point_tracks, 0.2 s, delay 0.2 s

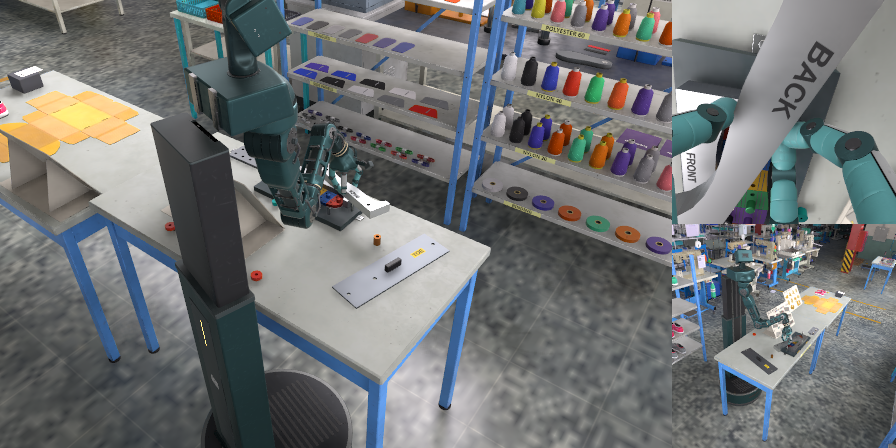R 23 -113 1888, 0 79 61, -83 34 -44, 21, tips 0 -45 152, 5 3 150, -5 3 151. Base. Camera 1204, -1 -78 -62
0: (342.1, 157.8, 1.815)
1: (346.9, 187.0, 1.897)
2: (336.8, 190.9, 1.879)
3: (0.000, -0.045, 0.152)
4: (0.005, 0.003, 0.150)
5: (-0.005, 0.003, 0.151)
base: (0.000, 0.000, 0.000)

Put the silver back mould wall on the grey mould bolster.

0: (325.6, 146.9, 1.877)
1: (332.0, 173.4, 1.970)
2: (320.7, 181.3, 1.932)
3: (0.000, 0.003, 0.128)
4: (-0.036, -0.021, 0.099)
5: (0.037, -0.021, 0.097)
